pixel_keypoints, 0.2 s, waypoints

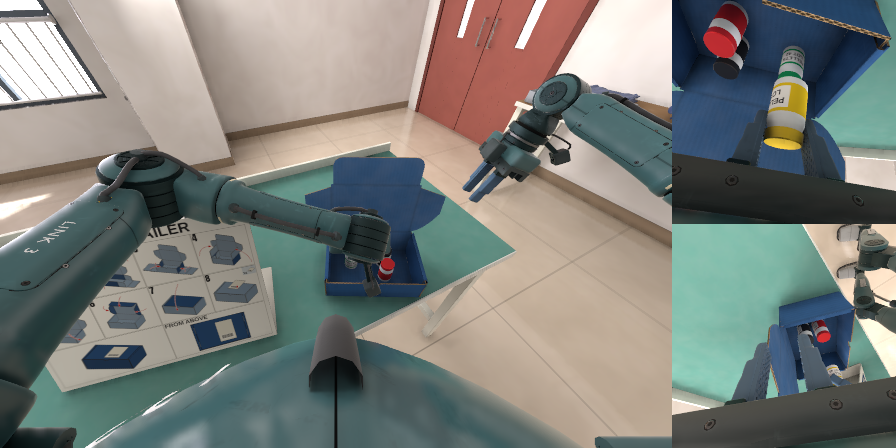R 315 -75 531, -33 67 66, -3 69 -72, 30. L 45 43 538, 1 10 99, -100 0 1, 35. Base. Head 0 46. Camera 565, 0 -70 -72

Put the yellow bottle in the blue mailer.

R679381497630441499639461499 L522542568508542553526542554 B500500500 E501498
